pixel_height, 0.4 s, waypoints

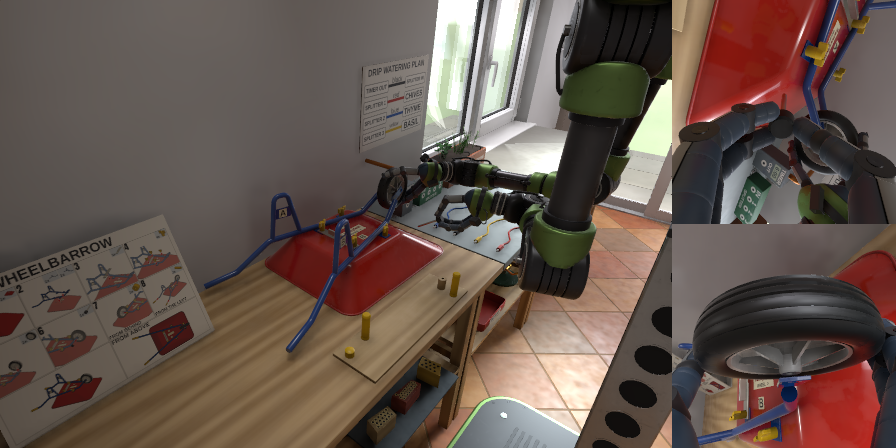R 190 549 1247, -88 45 13, 46 77 45, 126, tips 0 -70 145, 12 76 145, -12 75 146. L 300 557 1058, -69 58 43, -58 -80 15, 11, tips 0 15 144, 12 -12 146, -12 -14 146. Base. Camera 730, 0 48 88, 100 -1 0

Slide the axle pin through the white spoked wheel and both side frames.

R394186181500500500487t500524505i500478507m500480506 L437206174525524557489t500481492i500515494m500516493 B500500500
